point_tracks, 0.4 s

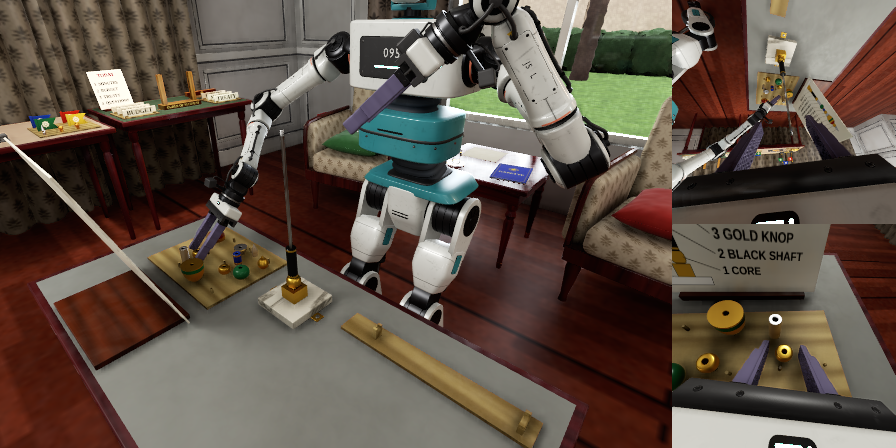R -402 77 1091, -54 84 2, -57 -39 72, 55. L 45 -186 662, -66 48 58, -38 45 -81, 80. Camera 604, -1 -88 -48
0: (218.6, 214.7, 1.089)
1: (200.7, 255.3, 1.064)
2: (192.8, 244.1, 1.118)
10: (413.5, 68.5, 0.593)
11: (350.6, 124.1, 0.622)
12: (369.2, 111.8, 0.703)

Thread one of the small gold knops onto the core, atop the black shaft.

0: (218.7, 214.9, 1.090)
1: (198.5, 252.3, 1.080)
2: (194.9, 247.1, 1.105)
10: (413.5, 68.5, 0.593)
11: (350.6, 124.1, 0.622)
12: (369.2, 111.7, 0.703)
